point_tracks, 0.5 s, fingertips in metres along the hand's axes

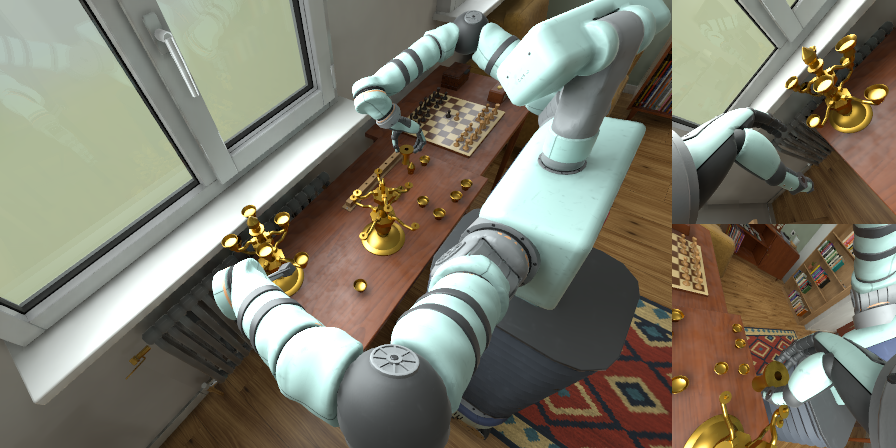R 198 -211 898, 12 61 79, 99 -3 -13, 34, tips 13 15 104, 20 61 105, 6 61 105. L -182 150 667, 12 61 79, 76 46 -47, 70, tips 12 2 105, 20 -80 105, 5 -80 105. Base. Camera 909, -11 -61 -79
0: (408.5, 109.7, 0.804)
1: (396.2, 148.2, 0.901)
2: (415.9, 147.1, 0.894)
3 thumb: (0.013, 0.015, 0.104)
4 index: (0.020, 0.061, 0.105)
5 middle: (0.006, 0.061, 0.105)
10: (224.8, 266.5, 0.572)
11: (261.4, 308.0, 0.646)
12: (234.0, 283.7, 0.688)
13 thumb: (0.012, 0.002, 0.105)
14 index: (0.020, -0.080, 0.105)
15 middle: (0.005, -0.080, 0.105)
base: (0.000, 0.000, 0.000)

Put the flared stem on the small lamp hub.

0: (385.1, 116.6, 0.738)
1: (377.5, 156.0, 0.837)
2: (392.4, 158.3, 0.825)
3 thumb: (0.014, 0.026, 0.103)
4 index: (0.019, 0.056, 0.104)
5 middle: (0.006, 0.056, 0.103)
10: (224.7, 266.6, 0.572)
11: (261.4, 308.2, 0.646)
12: (233.9, 283.6, 0.688)
13 thumb: (0.013, 0.003, 0.105)
14 index: (0.020, -0.081, 0.105)
15 middle: (0.005, -0.081, 0.105)
